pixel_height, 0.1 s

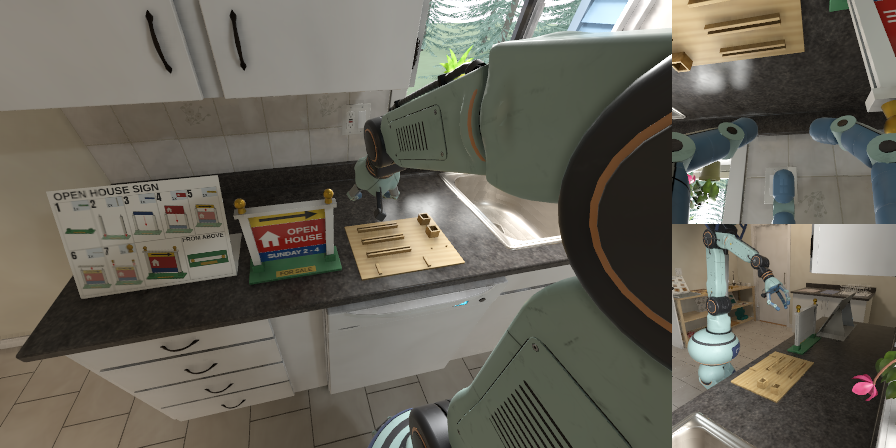R 83 350 533, -1 77 64, -88 -32 36, 46, tips 0 -31 146, 26 16 147, -27 15 147. Base. Head -37 41. Camera 634, 0 66 75, 100 0 0

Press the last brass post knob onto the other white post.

R380189278496498499501i500500500m499500499 B500500500 E501500
